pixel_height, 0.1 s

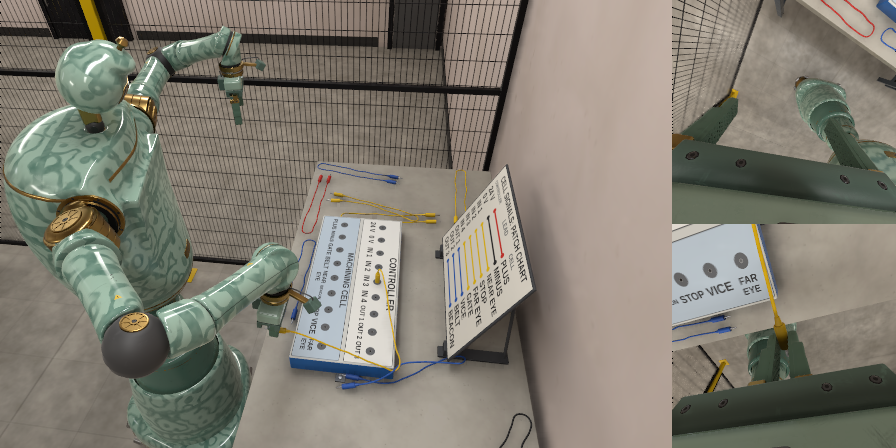R -155 856 616, -11 99 2, -16 1 -99, 12. L -316 699 1312, 0 100 0, 12 0 -99, 110. Base. Camera 1024, -2 67 74, 100 2 0

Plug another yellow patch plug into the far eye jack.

R278328164508485504489 L238110325 B500500500
